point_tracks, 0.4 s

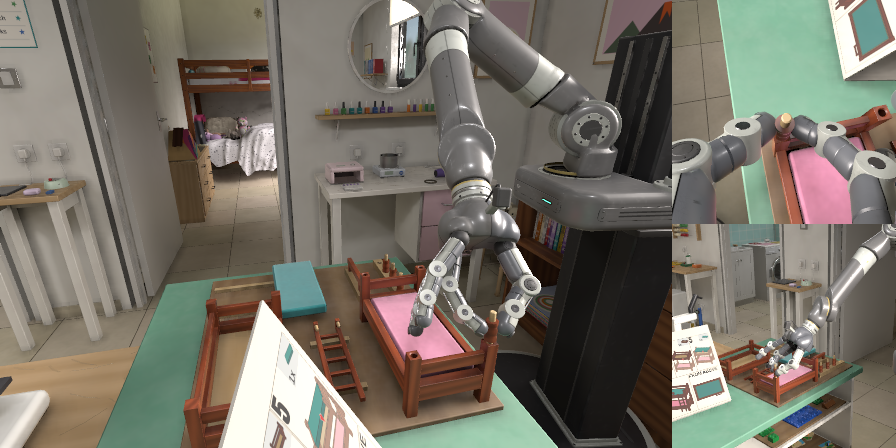R 206 128 487, -4 89 -45, -100 -2 5, 10, tips 0 -18 175, 30 94 176, 0 15 177, -30 95 177. Base. Camera 438, -2 -93 -36
0: (476.9, 236.9, 0.541)
1: (500.6, 318.9, 0.486)
2: (478.0, 318.2, 0.488)
3: (0.000, -0.018, 0.175)
4: (0.030, 0.094, 0.176)
5: (0.000, 0.015, 0.177)
6: (-0.030, 0.095, 0.177)
base: (0.000, 0.000, 0.000)

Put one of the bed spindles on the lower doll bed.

0: (476.7, 239.2, 0.542)
1: (496.5, 321.2, 0.488)
2: (481.3, 320.7, 0.489)
3: (0.000, -0.013, 0.173)
4: (0.030, 0.095, 0.176)
5: (0.000, 0.006, 0.174)
6: (-0.030, 0.094, 0.177)
